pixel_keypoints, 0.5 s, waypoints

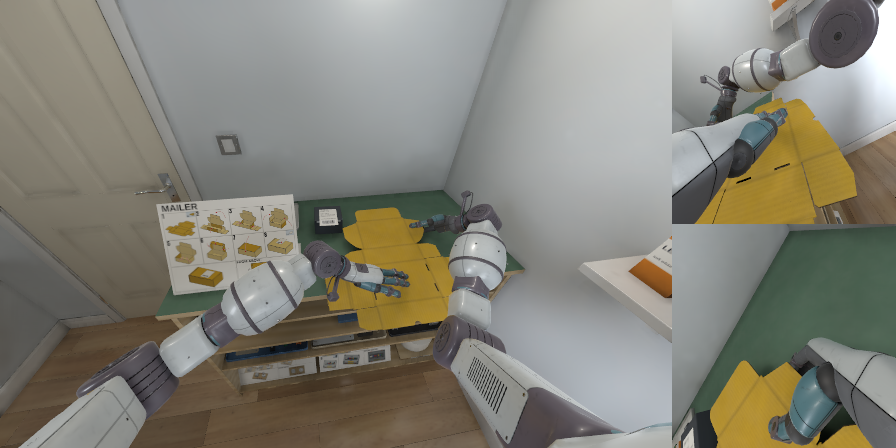R 325 10 935, -95 15 28, 30 12 95, 56, tips 21 20 153, 30 97 155, 6 96 155. L 114 238 741, 17 74 65, -96 28 -8, 35, tips 73 -128 92, 37 -177 119, 6 -189 126. Base. Camera 1530, 0 -78 -62

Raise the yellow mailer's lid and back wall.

R607496499577501506576504494t500500500m500499500 L529560576526595569537590566t499500500i500500500m500500500 B500500500
